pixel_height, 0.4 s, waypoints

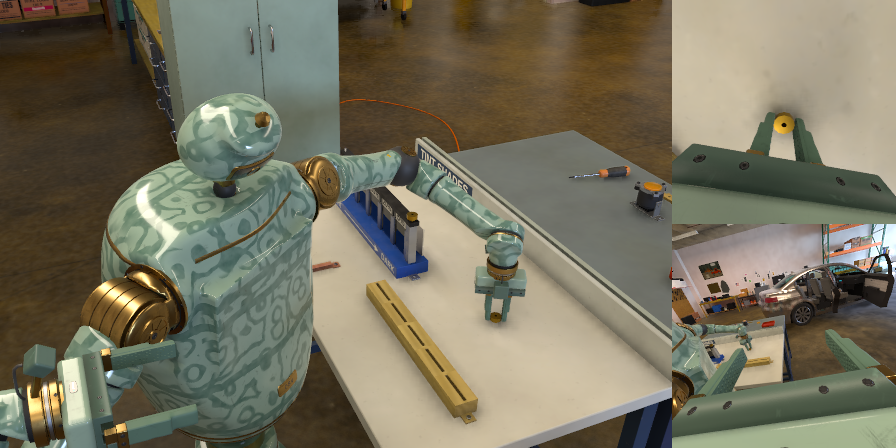R -193 547 575, 92 7 39, 39 -3 -92, 110. L 360 1007 1267, 0 100 -1, 99 0 -15, 27. Base. Camera 1025, -1 51 86, 100 2 0

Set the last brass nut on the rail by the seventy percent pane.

R174380478 L496309031500500500475 B500500500
